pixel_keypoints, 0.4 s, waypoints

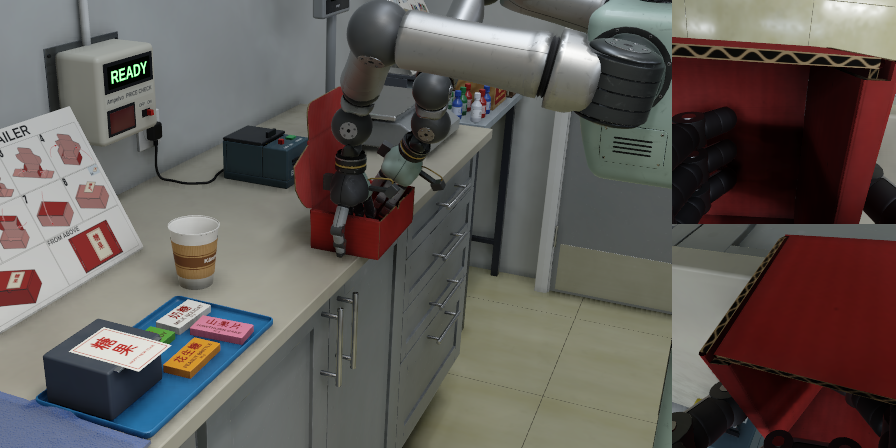R 95 -61 1874, -37 56 74, -38 63 -68, 36, tips 0 -23 145, 23 38 148, 0 31 148, -23 -22 97. L 25 33 1727, -2 92 38, -39 34 -85, 61, tips 0 39 145, 23 -39 146, 0 -39 146, -23 -40 146. Base. Camera 1598, 2 -93 -37

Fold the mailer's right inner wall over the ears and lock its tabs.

R568403501546447498540464504t500512498i500496499m500492500r500500500 L513443502504541499520519502t500501500i500499501m500498501r500500501 B500500500
